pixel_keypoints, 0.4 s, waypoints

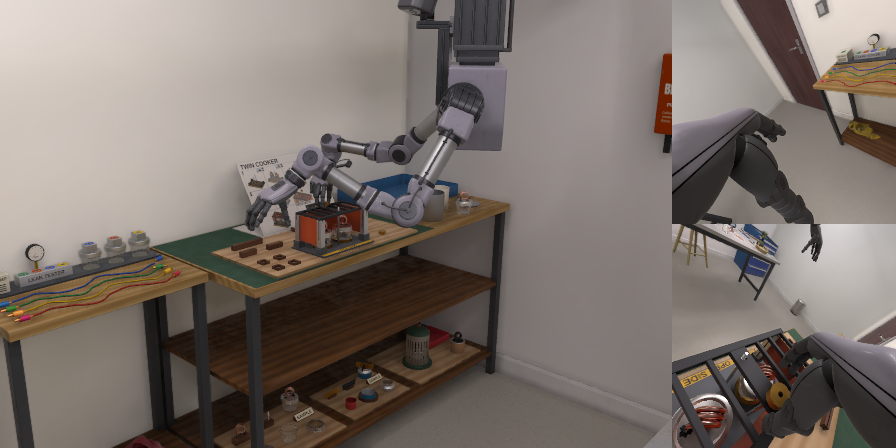R -46 -85 2851, -2 97 23, -37 21 -91, 66, tips 15 6 124, 24 87 125, 5 87 125, -11 40 66, -27 38 59. L -193 -2 2057, -11 94 32, 91 -3 42, 96, tips 15 12 123, 26 -105 124, 5 -106 125, -16 -106 122, -40 -102 103. Base. Camera 897, 0 -96 -28

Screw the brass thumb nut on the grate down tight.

R488426487493467489483474485t500500500i500500500m500500500r500500500l500501500 L436438500t500500500 B500500500
